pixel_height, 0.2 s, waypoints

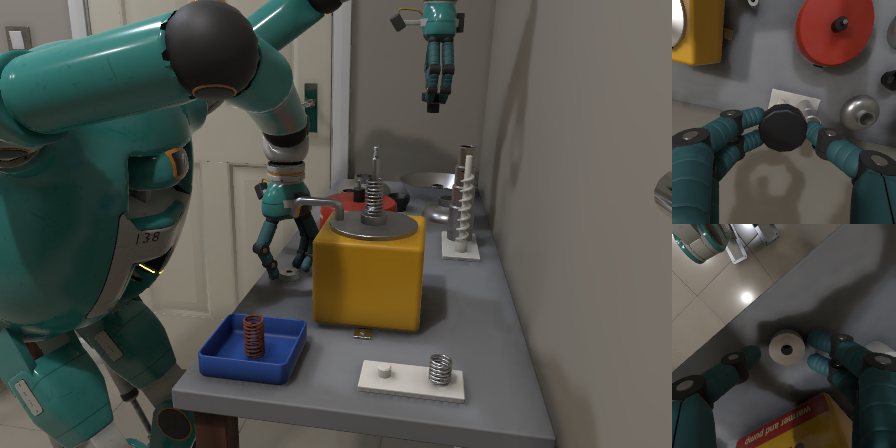R -76 341 826, 0 100 -1, 72 0 70, 42, tips 0 -30 145, 12 29 146, -12 29 146. L 175 65 963, 0 100 0, -1 0 100, 34, tips 0 26 145, 12 -25 146, -12 -25 146. Camera 368, 0 31 95, 100 -1 0

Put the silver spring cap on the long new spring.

R287269018500500500501t500499500i500500500m500500500 L433092303500500500485t500477492i500518495m500519494
